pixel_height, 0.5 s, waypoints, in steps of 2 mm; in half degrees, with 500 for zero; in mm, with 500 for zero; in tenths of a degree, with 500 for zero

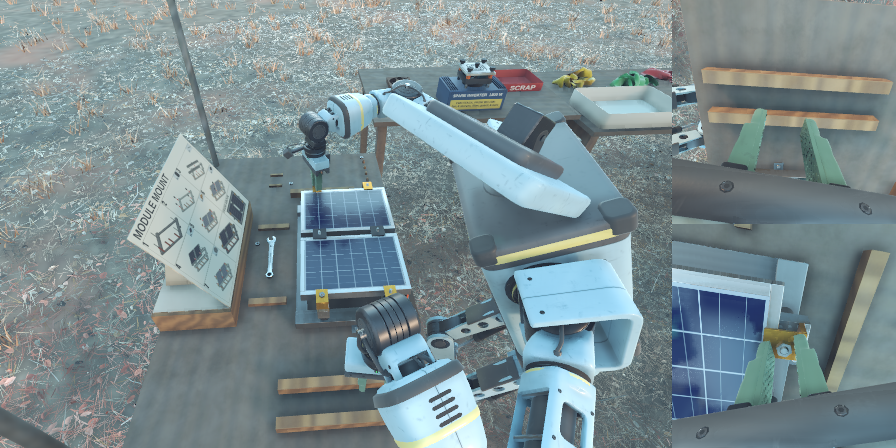R -67 715 953, 0 100 0, -43 1 90, 21. L 68 654 271, -1 100 1, -100 -1 9, 34. Base. Camera 1643, 0 69 73, 100 0 0

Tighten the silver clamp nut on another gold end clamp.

R316183464500374500500 L374384494500500500500 B500500500
